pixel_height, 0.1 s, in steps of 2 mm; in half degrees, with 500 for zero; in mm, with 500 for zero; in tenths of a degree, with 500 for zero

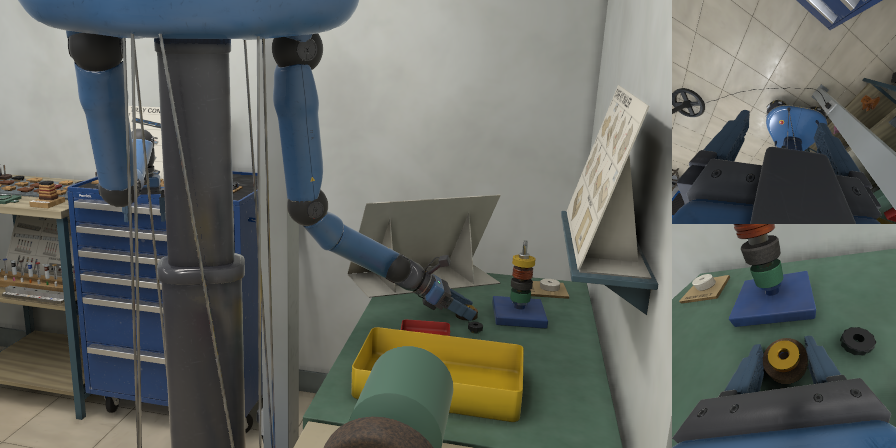R 361 727 1729, 87 50 -3, -4 0 -100, 57. L -554 562 1998, 0 100 0, 99 0 13, 94. Base. Camera 1568, 0 28 96, 100 -2 0

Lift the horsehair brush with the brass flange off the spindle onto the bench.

R467309420500500500514 L144216503 B500500500
